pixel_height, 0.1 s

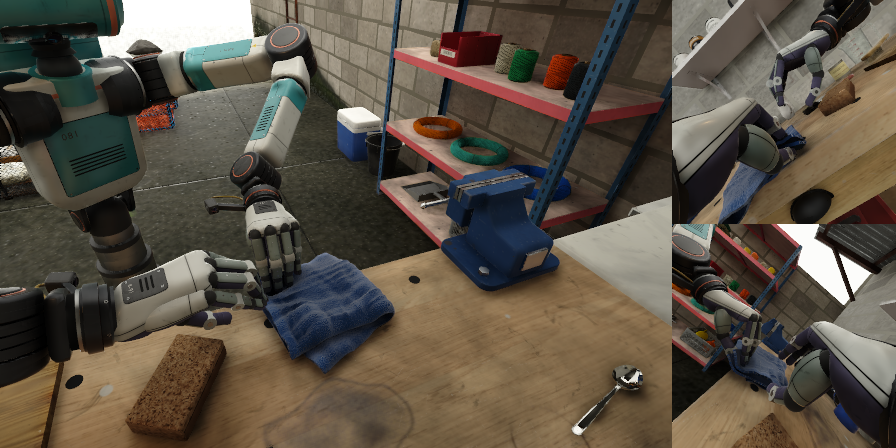R -117 337 304, 55 77 33, 67 -64 38, 40, tips 15 20 122, 21 75 123, 4 75 123, -12 76 120, -28 77 107. L -91 383 381, 21 75 -63, -24 67 71, 0, tips 16 -39 122, 21 -53 120, 5 -50 124, -13 -47 119, -28 -50 106. Camera 566, 1 58 82, 100 -2 0

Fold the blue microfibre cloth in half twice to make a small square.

R234300229500500500499t500500500i500500500m500500500l500499500 L269277193496501499500t506461476i498522489m501513492r500499500l500500500
